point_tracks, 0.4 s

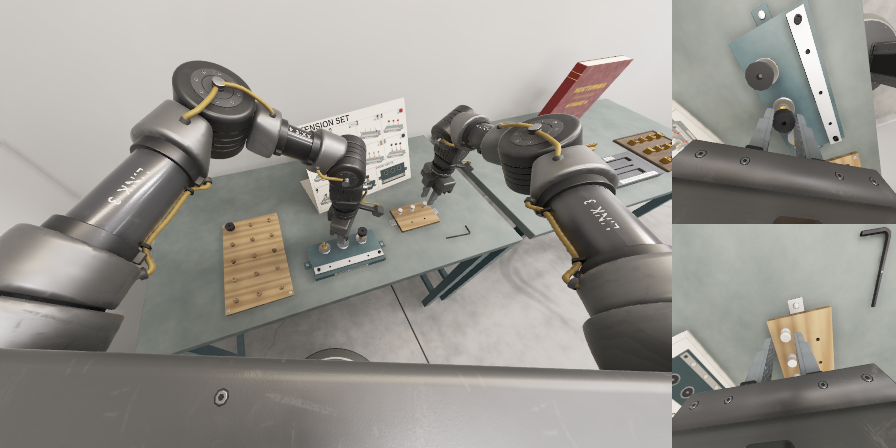R 327 -93 799, 0 59 81, 30 77 -56, 29. L 24 36 681, 0 59 81, -34 76 -55, 28. Base. Camera 650, 0 -59 -81
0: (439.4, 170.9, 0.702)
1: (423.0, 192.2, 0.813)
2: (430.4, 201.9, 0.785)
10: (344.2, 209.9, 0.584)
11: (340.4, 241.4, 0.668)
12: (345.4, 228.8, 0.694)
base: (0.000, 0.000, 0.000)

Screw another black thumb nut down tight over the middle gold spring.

0: (439.4, 170.9, 0.702)
1: (423.0, 192.2, 0.813)
2: (430.4, 201.9, 0.786)
10: (344.2, 209.6, 0.585)
11: (339.8, 235.5, 0.680)
12: (346.1, 233.9, 0.683)
